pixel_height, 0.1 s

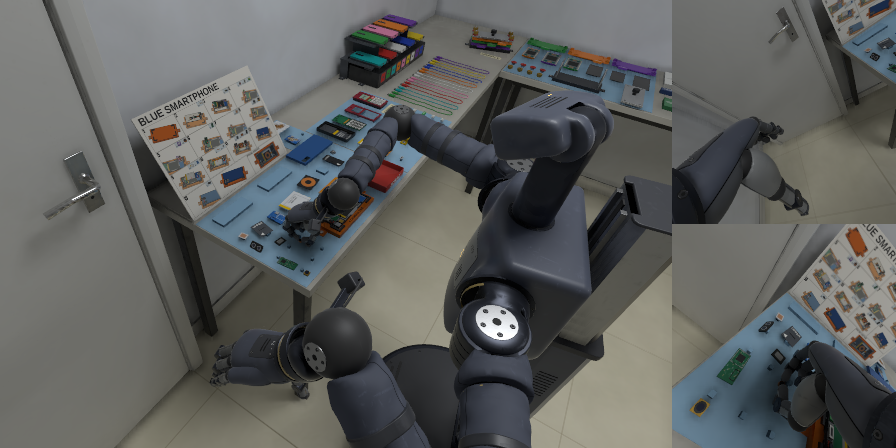R -44 785 745, 0 100 0, -89 0 46, 0, tips 17 34 107, 19 55 109, 7 44 65, -10 41 59, -21 41 53. L -64 581 274, 0 100 0, 93 0 -37, 96, tips 15 12 123, 21 -106 124, 4 -106 125, -13 -107 122, -28 -104 102. Base. Camera 800, 5 69 72, 100 -7 0

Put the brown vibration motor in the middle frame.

R304229033500499500499t500505498i501495497m500500500r500500500l500500500 L266375219 B500500500
